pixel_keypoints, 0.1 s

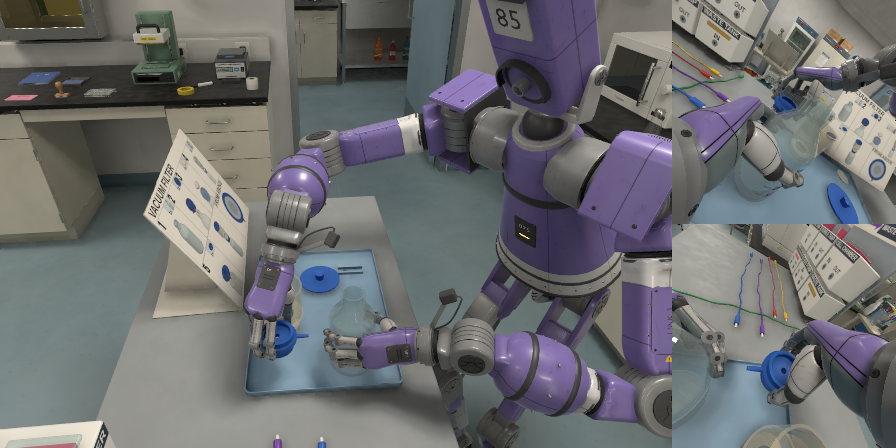R -104 199 800, 0 83 55, -36 52 -78, 62, tips 15 8 125, 24 85 125, 6 86 125, -10 42 56. L 26 188 833, -54 -14 83, 82 -32 47, 77, tips 16 0 124, 21 -92 125, 4 -93 125, -13 -94 122. Base. Camera 712, 0 -83 -56

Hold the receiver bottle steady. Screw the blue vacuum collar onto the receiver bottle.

R449544460459607459446648468t502531495i499484499m500484497r500500500 L554687500531636496495664504t501466498i499518500m500511500r500504500 B500500500
